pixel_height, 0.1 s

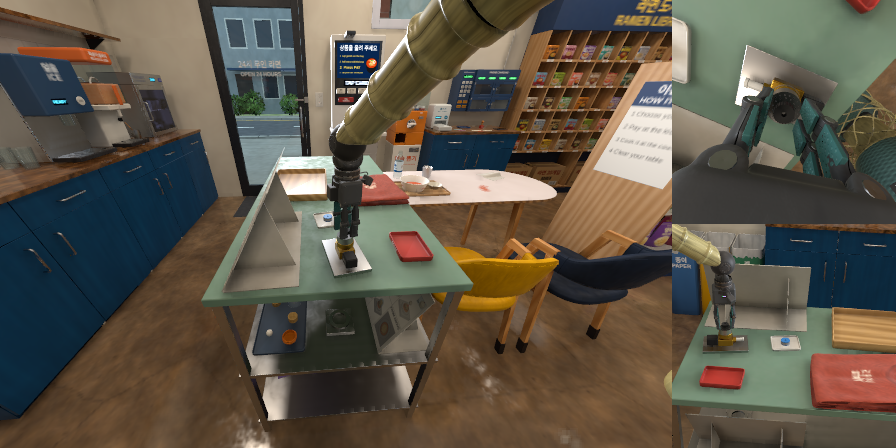R 27 334 539, 0 100 0, 32 0 -95, 38. Camera 441, 0 51 86, 100 0 0

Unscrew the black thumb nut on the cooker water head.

R344226107500560500500
